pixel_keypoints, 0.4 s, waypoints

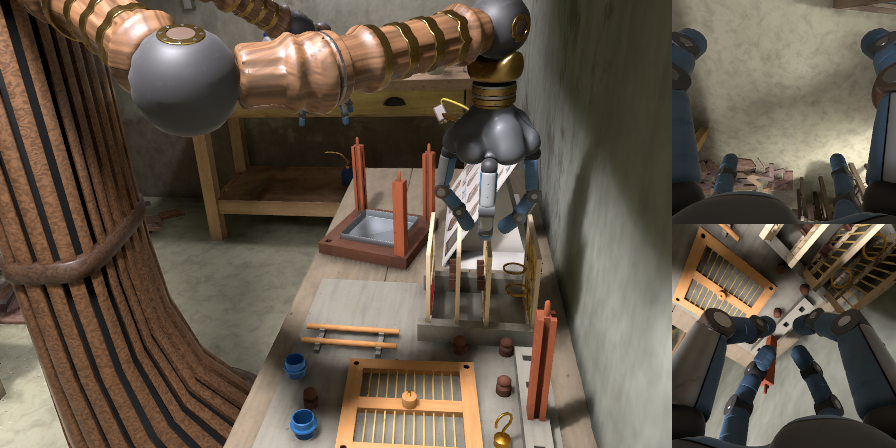R 227 -5 877, 6 90 44, 97 6 -25, 33, tips 0 -26 179, 27 0 178, 0 26 179, -27 0 179. L -34 -398 2112, 7 90 44, 62 31 -72, 195, tips 0 110 179, 110 0 179, 0 -110 179, -110 0 179. Camera 673, -7 -90 -44

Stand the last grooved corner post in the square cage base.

R721452321689578333736581332t500501500i500500500m500500500r500500500 L487287500
